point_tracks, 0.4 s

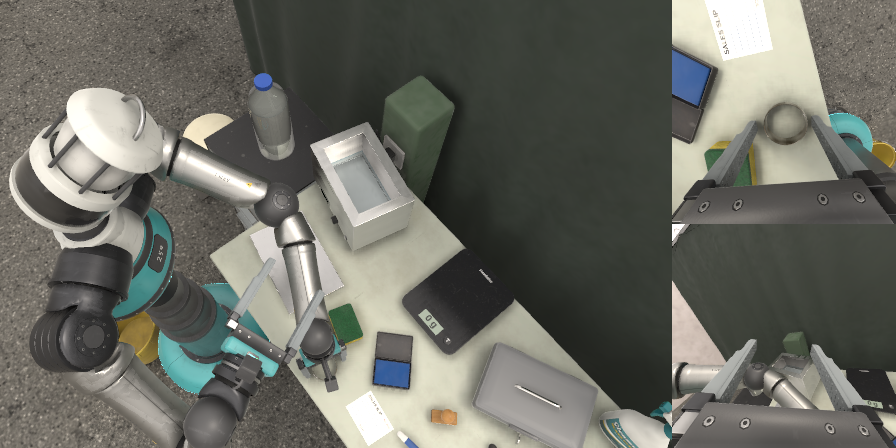R -66 90 770, 45 -79 42, 81 56 18, 80. L -26 331 1175, 6 49 87, -91 39 -16, 80. Camera 1988, -1 -41 -91
0: (251.3, 351.1, 0.719)
1: (265.0, 263.6, 0.761)
2: (318.5, 298.7, 0.779)
10: (319.4, 350.3, 1.071)
11: (304.4, 373.4, 1.167)
12: (343.2, 354.9, 1.183)

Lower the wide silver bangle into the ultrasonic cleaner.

0: (251.4, 351.1, 0.719)
1: (265.1, 263.6, 0.761)
2: (318.6, 298.7, 0.779)
10: (319.6, 350.1, 1.071)
11: (309.4, 370.9, 1.169)
12: (338.8, 356.8, 1.181)
